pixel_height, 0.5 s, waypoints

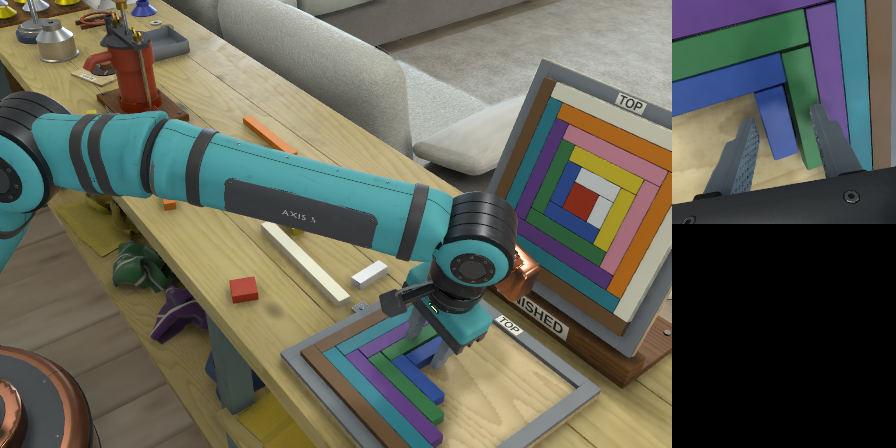R 115 686 645, -16 97 21, -56 -26 78, 42. Base. Camera 719, -1 60 80, 100 1 0

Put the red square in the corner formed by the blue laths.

R422340034499500499500 B500500500
